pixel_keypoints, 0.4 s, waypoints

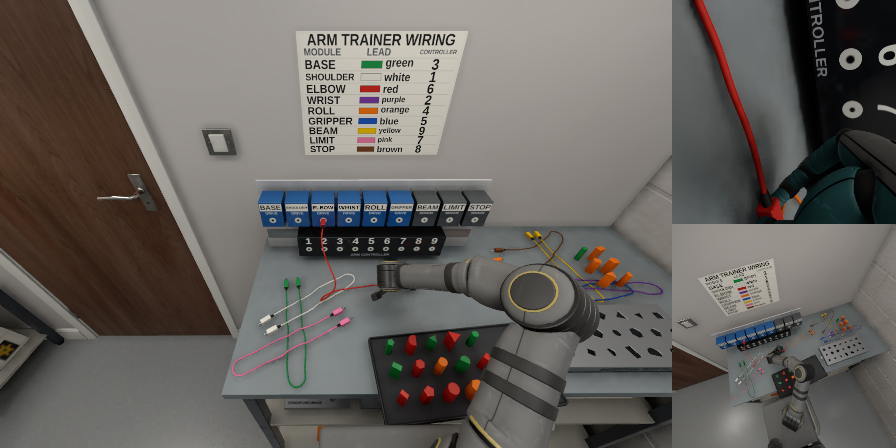R 235 184 808, 58 65 49, 6 -63 77, 3, tips 13 28 103, 13 50 104, 5 37 54. Base. Camera 667, 0 -77 -63

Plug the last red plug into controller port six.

R555554449571579493569574483t500503499i500497499m500500500 B500500500
